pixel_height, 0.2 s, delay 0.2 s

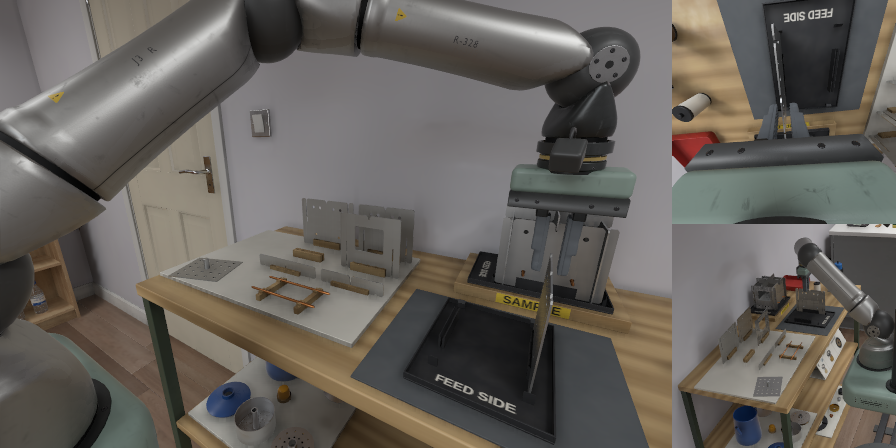R 273 164 360, 2 100 3, -83 0 56, 17. Base. Camera 304, -1 29 96, 100 2 0

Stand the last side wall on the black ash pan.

R551248158500499500500 B500500500
